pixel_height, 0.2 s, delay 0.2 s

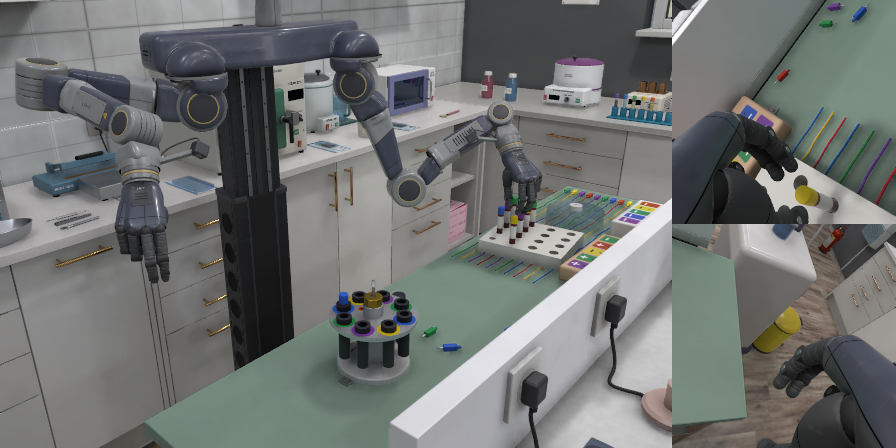R -301 431 895, 0 100 0, 23 0 -97, 45, tips 15 17 124, 24 77 125, 7 77 126, -10 40 66, -21 39 60. L 442 541 1428, 0 100 0, -36 0 93, 29, tips 15 -24 124, 24 -69 125, 7 -69 125, -10 -40 66, -21 -39 59. Base. Camera 677, -1 38 93, 100 2 0

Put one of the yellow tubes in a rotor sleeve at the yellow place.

R159265246500500500501t500500500m500500500r500500500l500500500 L514208130500500500499t500500500i500499500m500499500r500500500l500500500 B500500500
